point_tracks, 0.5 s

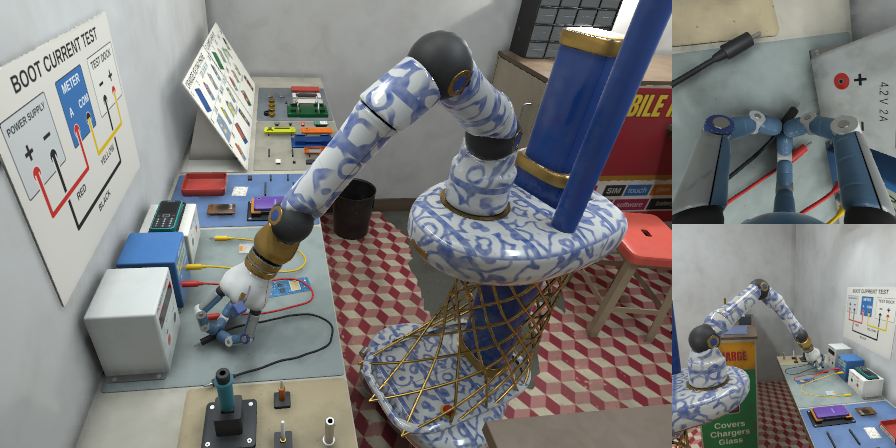R -213 195 770, -56 80 23, -73 -61 33, 4, tips 0 -11 132, 7 4 131, -8 6 132. Base. Camera 622, 5 -82 -56
0: (249.1, 281.3, 0.742)
1: (218.7, 337.9, 0.766)
2: (210.0, 328.5, 0.774)
3: (0.000, -0.011, 0.132)
4: (0.007, 0.004, 0.131)
5: (-0.008, 0.006, 0.132)
base: (0.000, 0.000, 0.000)

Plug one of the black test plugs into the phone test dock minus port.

0: (258.9, 237.6, 0.772)
1: (218.2, 286.7, 0.792)
2: (212.8, 278.4, 0.799)
3: (0.000, -0.006, 0.129)
4: (0.001, 0.000, 0.127)
5: (0.000, 0.001, 0.126)
